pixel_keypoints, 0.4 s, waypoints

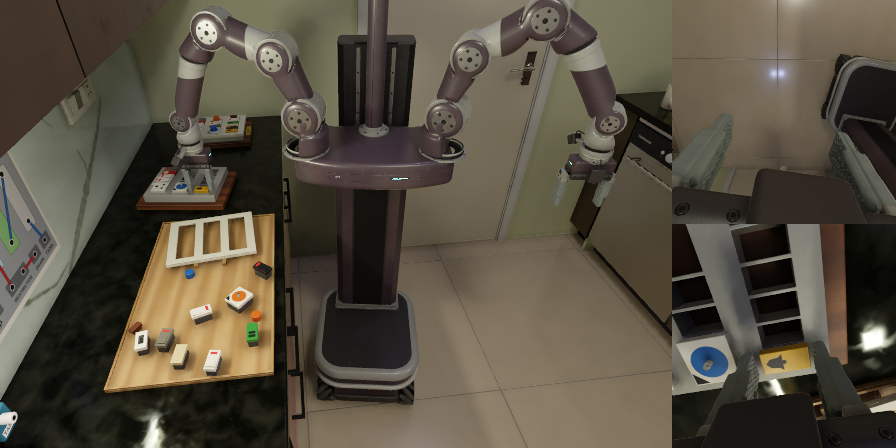R -421 -119 1331, 2 80 61, 100 0 -3, 53. L 623 -63 1103, 2 79 61, -100 -2 6, 94. Base. Camera 770, -2 -79 -61

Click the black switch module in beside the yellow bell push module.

R356385492353438492377438492 L754401500 B500500500
